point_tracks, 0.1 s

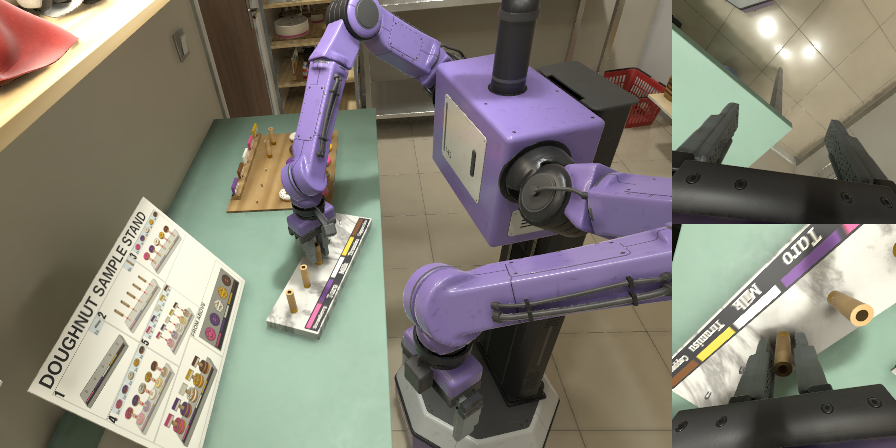R -43 65 1038, 10 75 65, -76 48 -44, 25. L 141 244 634, 10 75 65, 50 52 -69, 94. Base. Camera 780, -10 -75 -65
0: (309.1, 211.2, 0.960)
1: (323.8, 246.6, 1.048)
2: (308.4, 256.6, 1.028)
10: (440.6, 347.8, 0.556)
11: (464.8, 431.5, 0.595)
12: (410.9, 367.1, 0.673)
base: (0.000, 0.000, 0.000)

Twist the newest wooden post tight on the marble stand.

0: (309.1, 211.3, 0.960)
1: (324.7, 246.1, 1.050)
2: (307.6, 257.2, 1.028)
10: (440.4, 347.8, 0.556)
11: (464.6, 431.5, 0.595)
12: (410.8, 367.0, 0.673)
